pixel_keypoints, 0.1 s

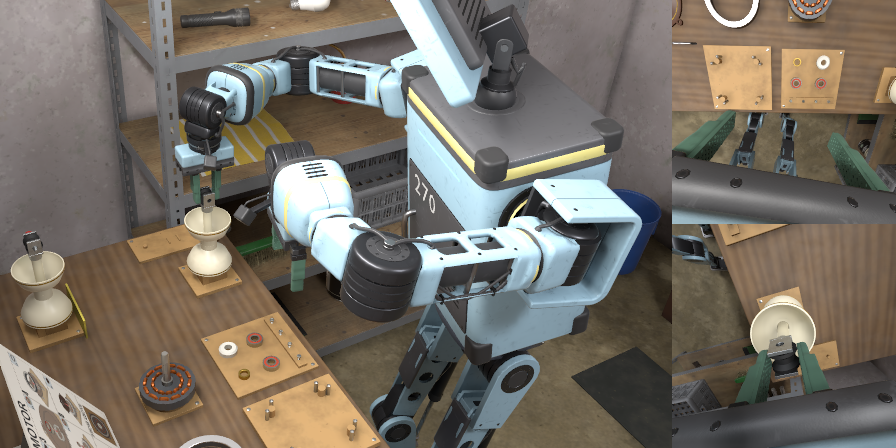R -275 -62 1693, -7 80 60, -88 24 -42, 31. L -86 69 1419, -6 80 59, -32 -58 75, 110. Base. Camera 1199, 6 -80 -59

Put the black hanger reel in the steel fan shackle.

R369384500385451502356461499 L453474500
